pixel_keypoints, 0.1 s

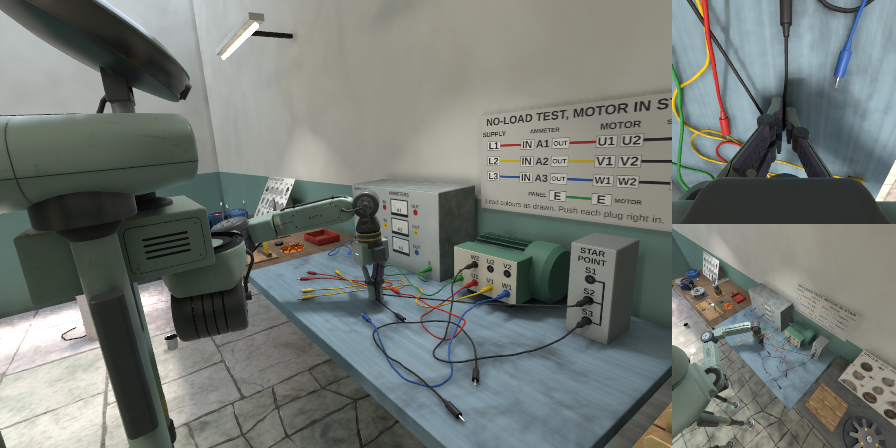R 104 187 949, 11 97 20, -87 19 -45, 3. Base. Camera 437, -8 -97 -23

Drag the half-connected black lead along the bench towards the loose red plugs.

R532538502538600501534602505 B500500500
